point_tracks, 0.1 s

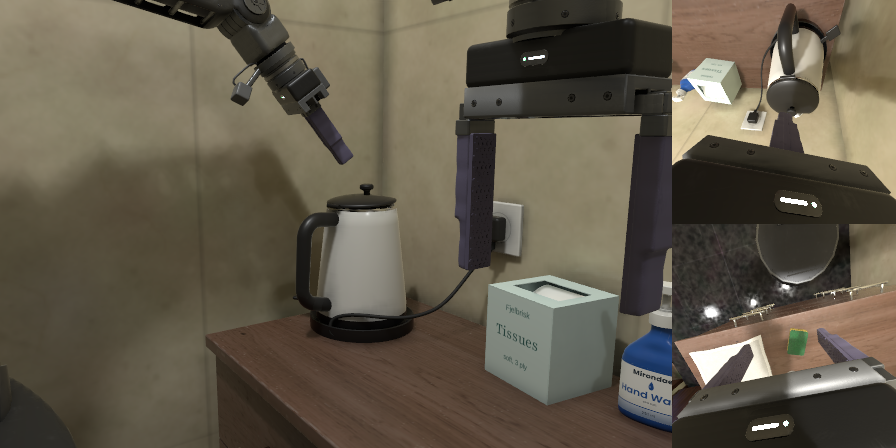R 136 29 353, 0 99 17, -55 -14 82, 110. L 11 -112 886, 57 76 32, -32 -15 94, 0. Camera 1155, 0 -99 -17
0: (557.7, 76.0, 0.333)
1: (648.4, 291.7, 0.300)
2: (469.6, 249.5, 0.407)
10: (297.8, 92.0, 0.848)
11: (339.6, 153.4, 0.895)
12: (343.7, 153.9, 0.877)

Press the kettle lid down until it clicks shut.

0: (557.5, 76.0, 0.333)
1: (648.1, 291.6, 0.300)
2: (469.5, 249.4, 0.407)
10: (313.9, 102.8, 0.869)
11: (354.0, 162.0, 0.918)
12: (358.3, 162.7, 0.899)
